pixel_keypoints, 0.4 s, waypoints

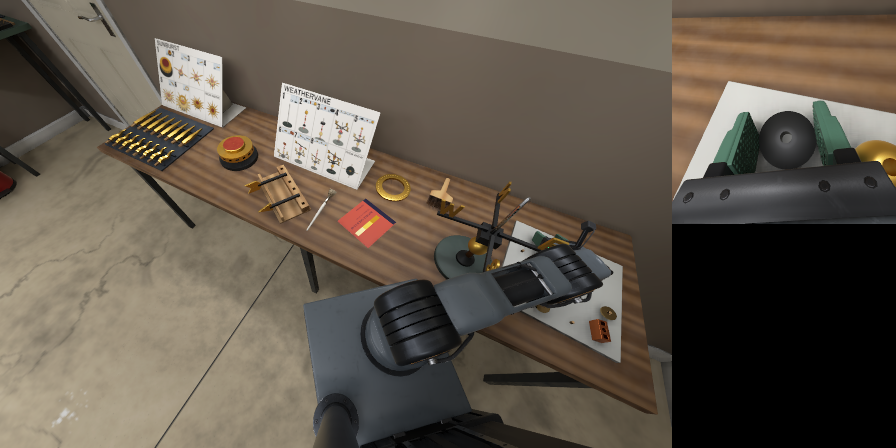R 736 52 855, 15 -42 89, 98 15 -10, 55. Base. Camera 786, 0 -54 -84

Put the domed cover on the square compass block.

R769524307717495332738498345 B500500500
